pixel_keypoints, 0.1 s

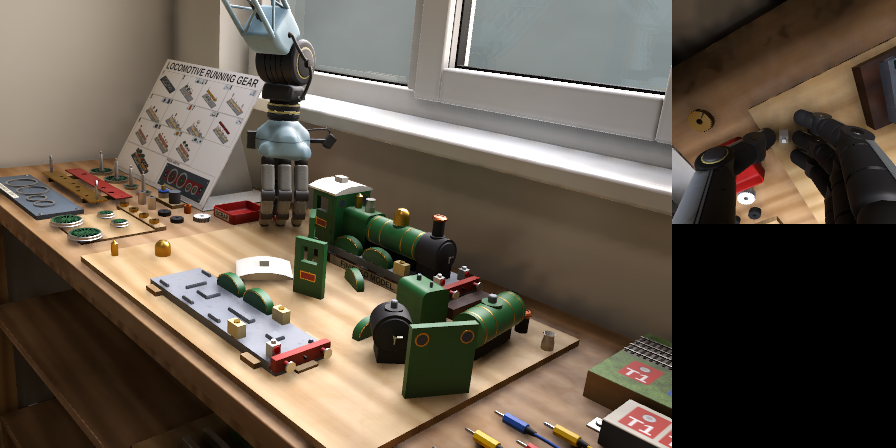R -107 -23 1236, -6 96 26, 22 27 -94, 21, tips 0 -23 176, 30 21 178, 0 21 178, -30 21 178. Camera 397, 7 -95 -30

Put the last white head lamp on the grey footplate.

R445387500442478497444484504t500505500i500495500m500495500r500495500
